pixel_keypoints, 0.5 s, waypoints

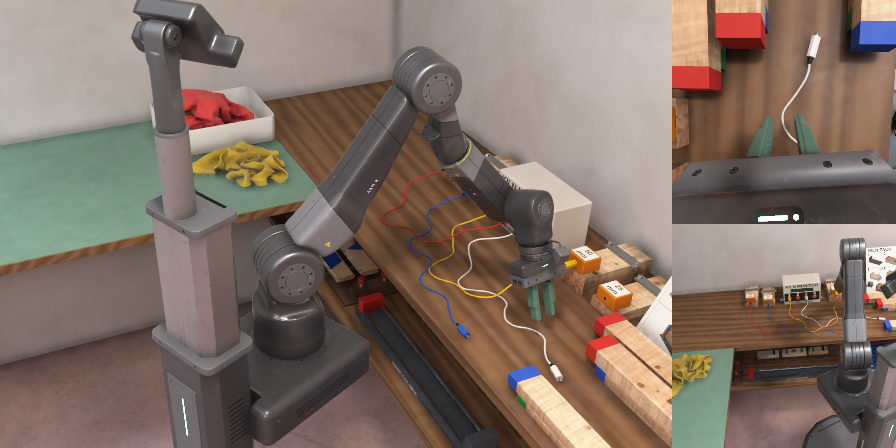R 429 182 1724, 17 96 24, -87 26 -41, 27. Base. Camera 1944, 0 -85 -52

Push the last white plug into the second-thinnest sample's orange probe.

R719607448731691443709696450 B500500500
